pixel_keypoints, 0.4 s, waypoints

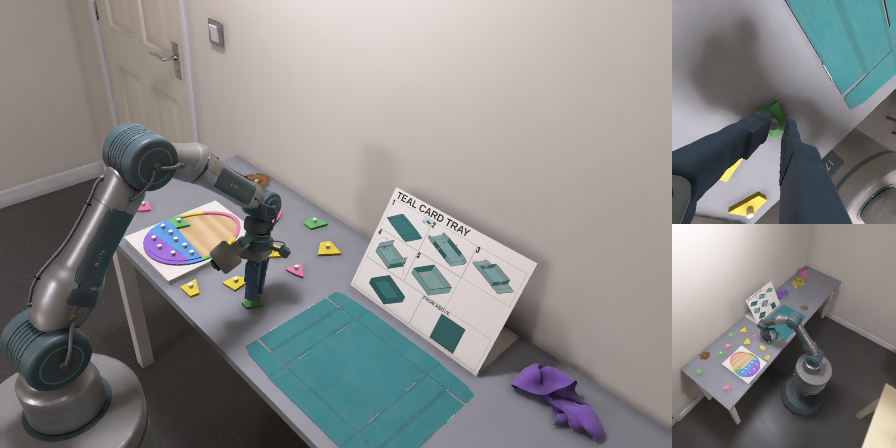R -218 184 1421, -14 94 30, -26 25 -93, 17. Base. Camera 1768, 5 -82 -57

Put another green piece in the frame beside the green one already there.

R420548507
